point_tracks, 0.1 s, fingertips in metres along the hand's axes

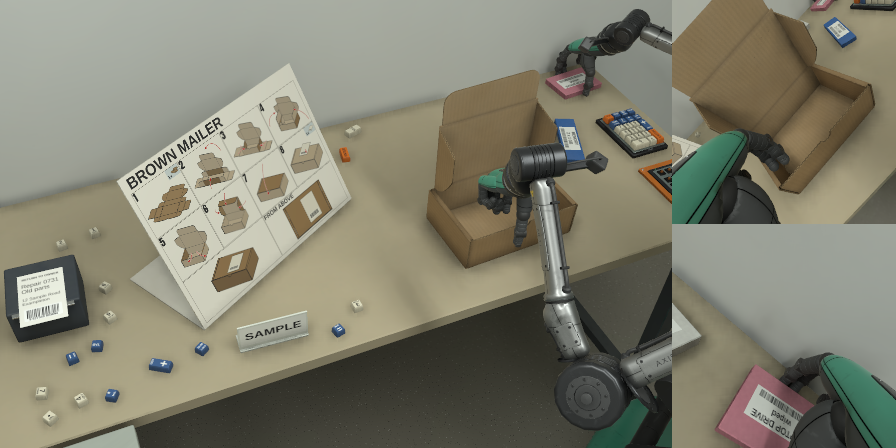R 565 -340 1869, -1 71 70, -46 -63 63, 75, tips 15 2 125, 24 92 126, 6 92 125, -9 40 66, -21 40 59. L 293 -3 1331, 3 78 63, 15 62 -77, 71, tips 15 -4 125, 24 -89 125, 7 -90 125, -10 -40 66, -22 -39 60. Base. Camera 1089, 0 -71 -70
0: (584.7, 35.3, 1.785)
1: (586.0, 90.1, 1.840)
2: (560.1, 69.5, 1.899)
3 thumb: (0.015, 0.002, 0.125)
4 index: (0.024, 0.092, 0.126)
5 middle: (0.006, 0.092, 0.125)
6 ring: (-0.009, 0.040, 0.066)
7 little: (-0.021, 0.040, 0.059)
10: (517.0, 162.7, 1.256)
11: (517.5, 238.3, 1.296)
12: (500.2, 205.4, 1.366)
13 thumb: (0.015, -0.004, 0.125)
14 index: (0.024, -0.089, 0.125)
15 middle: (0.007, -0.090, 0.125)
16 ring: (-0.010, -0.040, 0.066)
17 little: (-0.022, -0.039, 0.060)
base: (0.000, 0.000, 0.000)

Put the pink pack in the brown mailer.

0: (584.6, 35.2, 1.785)
1: (583.7, 88.3, 1.845)
2: (562.2, 71.2, 1.894)
4 index: (0.024, 0.089, 0.126)
5 middle: (0.006, 0.089, 0.125)
7 little: (-0.021, 0.039, 0.060)
10: (517.0, 162.7, 1.256)
11: (517.5, 238.4, 1.296)
12: (500.1, 205.4, 1.366)
13 thumb: (0.016, -0.003, 0.125)
16 ring: (-0.010, -0.041, 0.065)
17 little: (-0.021, -0.039, 0.059)
